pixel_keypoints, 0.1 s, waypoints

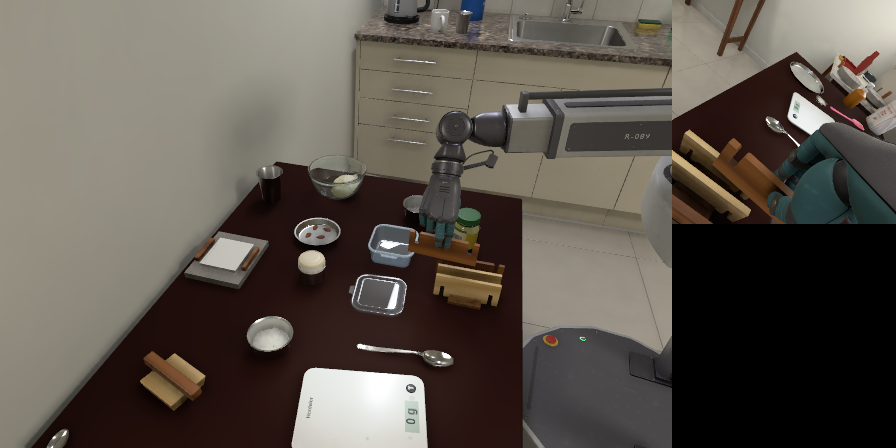R 228 33 1031, 2 80 61, -28 59 -76, 4, tips 16 39 122, 23 59 122, 6 57 123, -8 29 64, -17 31 56. Base. Camera 768, 0 -81 -58

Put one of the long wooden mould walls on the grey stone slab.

R612453500605519498605526502t501509496i500497499m499494497r500500499l502498502 B561597501
